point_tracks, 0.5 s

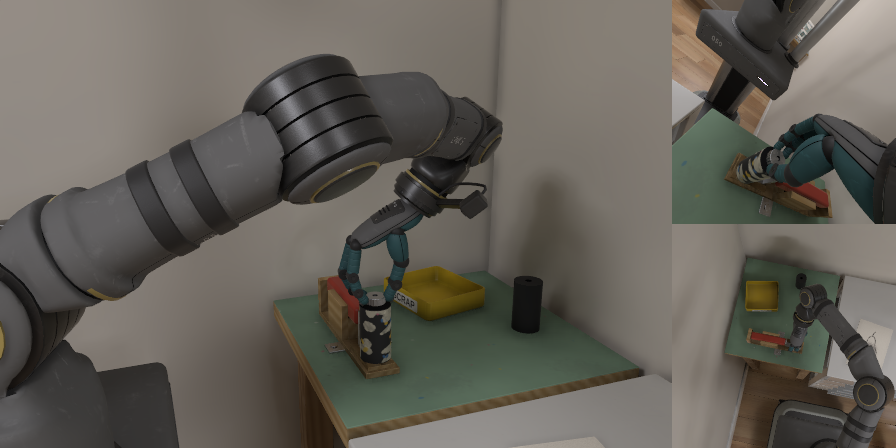R 48 83 750, 2 96 29, -100 4 -6, 18, tips 13 25 104, 20 55 105, 5 54 105. Base. Camera 388, -2 -96 -28
0: (374.9, 195.0, 0.715)
1: (390.4, 291.4, 0.751)
2: (359.3, 292.7, 0.749)
3: (0.013, 0.025, 0.104)
4: (0.020, 0.055, 0.105)
5: (0.005, 0.054, 0.105)
base: (0.000, 0.000, 0.000)

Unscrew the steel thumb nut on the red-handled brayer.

0: (373.9, 194.2, 0.717)
1: (390.5, 289.1, 0.757)
2: (357.3, 294.4, 0.743)
3: (0.013, 0.021, 0.105)
4: (0.020, 0.057, 0.105)
5: (0.004, 0.058, 0.105)
